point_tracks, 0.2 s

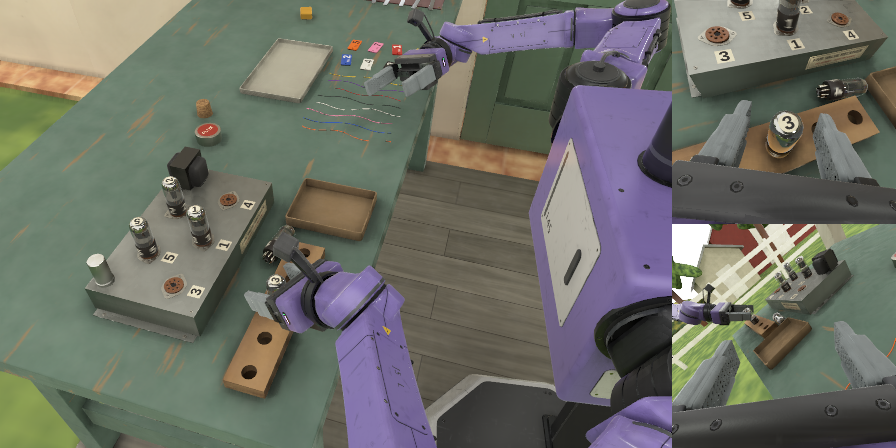R 103 -264 1050, -71 56 -44, -62 -20 76, 94. L -89 90 786, -58 -2 82, 71 -51 49, 62. Camera 697, 0 -69 -72
0: (428.2, 59.2, 1.102)
1: (410.2, 85.9, 1.007)
2: (368.9, 85.7, 1.093)
10: (319.3, 296.2, 0.688)
11: (294.6, 270.1, 0.806)
12: (250.8, 302.3, 0.766)

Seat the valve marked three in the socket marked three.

0: (428.2, 59.2, 1.102)
1: (410.2, 85.9, 1.007)
2: (368.9, 85.6, 1.093)
10: (307.5, 306.3, 0.681)
11: (298.9, 275.3, 0.803)
12: (248.7, 300.7, 0.772)
